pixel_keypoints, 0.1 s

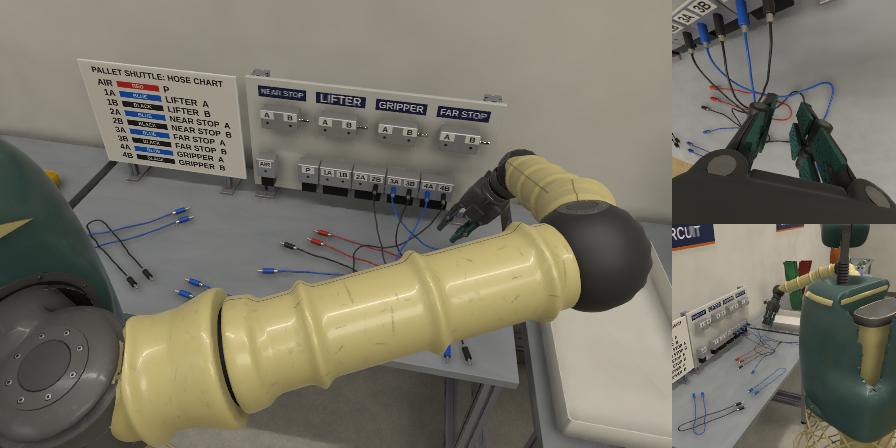R 276 6 1142, -38 48 79, 72 69 -7, 28. Base. Camera 1665, 3 -76 -65

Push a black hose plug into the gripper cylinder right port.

R635481474604511484618534475
